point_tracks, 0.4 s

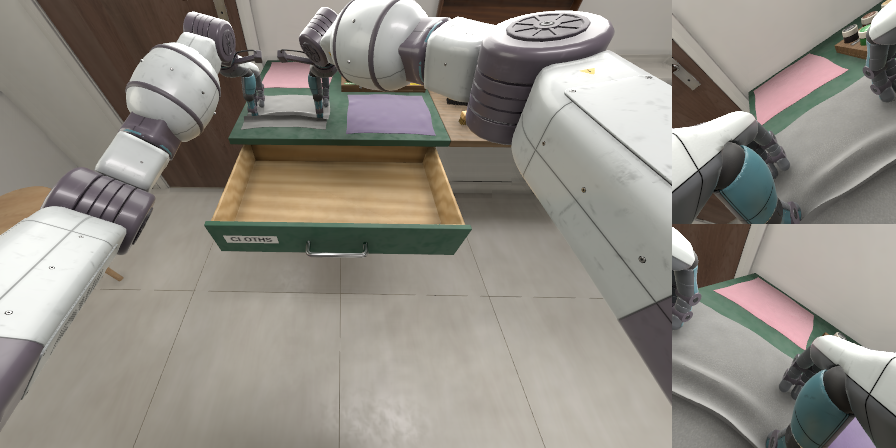R -51 -381 809, -1 60 80, 2 -80 60, 55, tips 21 19 154, 30 95 155, 6 95 155. L -259 -382 810, 1 60 80, -2 80 -60, 44, tips 22 -25 153, 30 -90 154, 6 -89 155. Base. Camera 1223, 0 -62 -79
0: (317.7, 65.1, 0.713)
1: (318.8, 112.0, 0.787)
2: (320.1, 100.0, 0.831)
3: (0.021, 0.019, 0.154)
4: (0.030, 0.095, 0.155)
5: (0.006, 0.095, 0.155)
10: (244.5, 65.1, 0.714)
11: (253.5, 111.1, 0.791)
12: (257.5, 100.8, 0.829)
13: (0.022, -0.025, 0.153)
14: (0.030, -0.090, 0.154)
15: (0.006, -0.089, 0.155)
base: (0.000, 0.000, 0.000)

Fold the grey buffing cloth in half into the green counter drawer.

0: (317.9, 67.0, 0.717)
1: (318.9, 113.6, 0.791)
2: (320.2, 101.3, 0.836)
3: (0.022, 0.017, 0.154)
4: (0.029, 0.094, 0.154)
10: (244.9, 67.4, 0.716)
11: (254.5, 111.4, 0.799)
12: (257.3, 104.1, 0.826)
13: (0.021, -0.026, 0.153)
15: (0.006, -0.089, 0.154)
